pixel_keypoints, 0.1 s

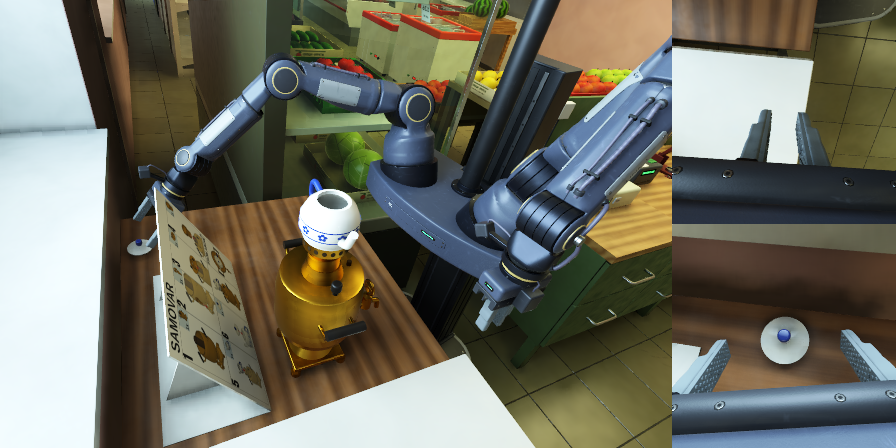R -500 14 992, -62 77 14, -58 -57 59, 110. L 274 170 671, -13 78 62, 91 -16 39, 24. Base. Camera 752, 14 -78 -61

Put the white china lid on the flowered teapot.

R332462504311530515302500493 L681571500 B500500500
